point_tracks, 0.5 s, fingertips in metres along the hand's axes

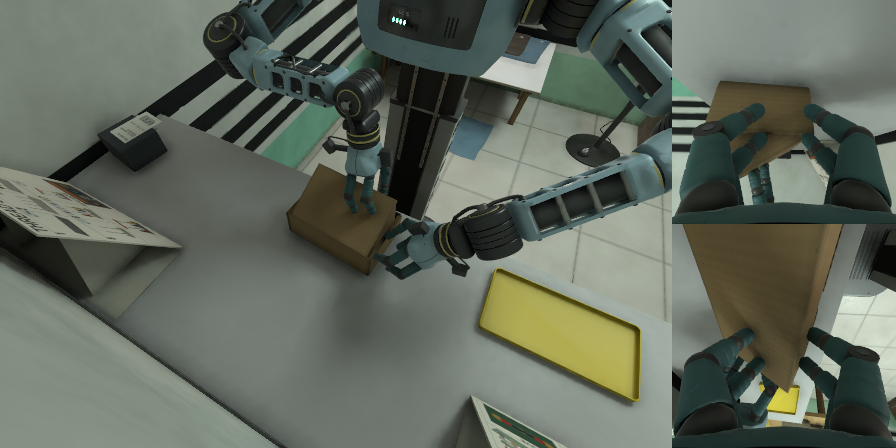R 72 -55 683, 15 72 68, 48 -65 58, 53, tips 18 -38 131, 19 31 131, -19 25 130, -19 -30 130. L 113 55 661, -54 20 82, -47 73 -49, 39, tips 19 28 131, 19 -28 131, -19 -27 131, -19 28 131. Base. Camera 653, -1 -57 -82
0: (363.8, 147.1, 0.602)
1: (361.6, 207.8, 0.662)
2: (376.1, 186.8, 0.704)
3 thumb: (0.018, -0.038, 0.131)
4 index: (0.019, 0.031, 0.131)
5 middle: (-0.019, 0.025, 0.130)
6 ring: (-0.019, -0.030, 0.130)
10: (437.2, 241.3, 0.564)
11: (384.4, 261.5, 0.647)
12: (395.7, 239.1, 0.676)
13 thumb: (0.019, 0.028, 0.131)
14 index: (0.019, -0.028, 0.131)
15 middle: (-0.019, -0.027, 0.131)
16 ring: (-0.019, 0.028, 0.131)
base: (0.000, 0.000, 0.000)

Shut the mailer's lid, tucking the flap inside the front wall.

0: (366.9, 145.6, 0.601)
1: (363.9, 204.7, 0.662)
2: (375.9, 190.4, 0.695)
3 thumb: (0.019, -0.029, 0.130)
4 index: (0.019, 0.025, 0.130)
5 middle: (-0.019, 0.024, 0.130)
6 ring: (-0.019, -0.025, 0.130)
10: (436.2, 238.5, 0.559)
11: (383.9, 257.7, 0.646)
12: (397.2, 236.2, 0.674)
